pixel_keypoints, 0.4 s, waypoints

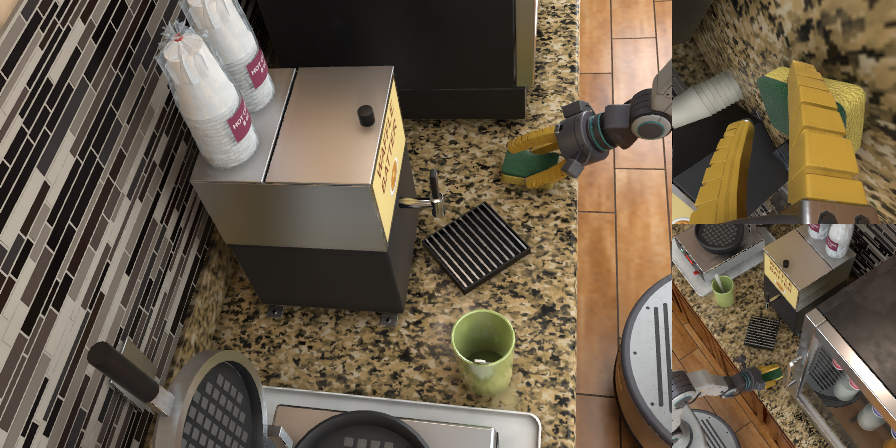R 344 -114 1368, -64 25 72, 72 52 46, 61. Camera 1131, -20 -57 -80

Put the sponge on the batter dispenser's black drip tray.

R750372500680388502704421500
